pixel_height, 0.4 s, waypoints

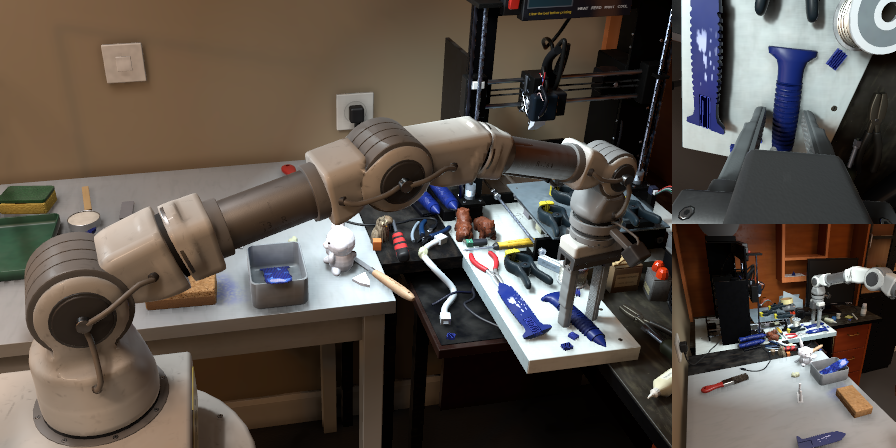R 358 663 898, 0 100 0, 94 0 33, 38. Camera 675, -1 49 87, 100 1 0

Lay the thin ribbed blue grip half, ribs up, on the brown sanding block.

R577314012500500500494
